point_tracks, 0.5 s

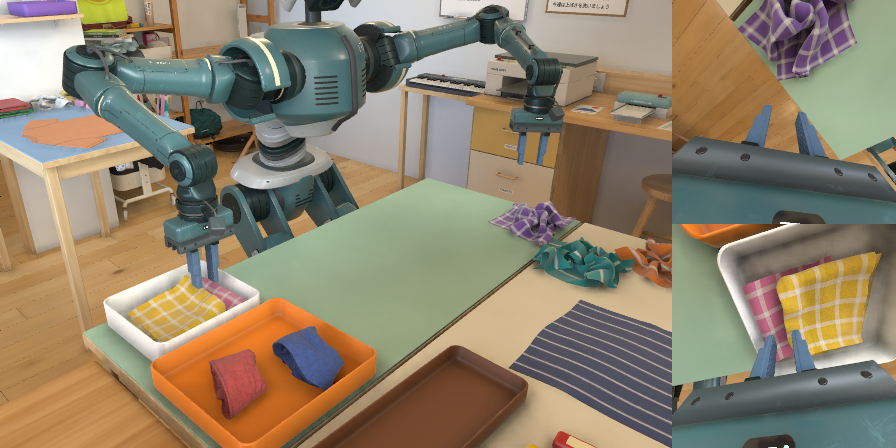R -232 94 1005, -1 91 42, -69 30 -66, 23. L 472 -157 1377, 0 90 43, -100 -3 6, 35. Base. Camera 565, -1 -91 -42
0: (197.5, 214.3, 0.956)
1: (214.0, 272.0, 1.019)
2: (193.7, 280.6, 0.991)
10: (536.6, 109.4, 1.326)
11: (517.7, 158.0, 1.379)
12: (540.6, 158.5, 1.375)
base: (0.000, 0.000, 0.000)

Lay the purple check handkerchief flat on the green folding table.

0: (194.6, 196.6, 0.941)
1: (211.9, 256.0, 1.005)
2: (192.8, 264.1, 0.980)
10: (536.6, 109.2, 1.326)
11: (517.7, 157.9, 1.379)
12: (540.6, 158.4, 1.375)
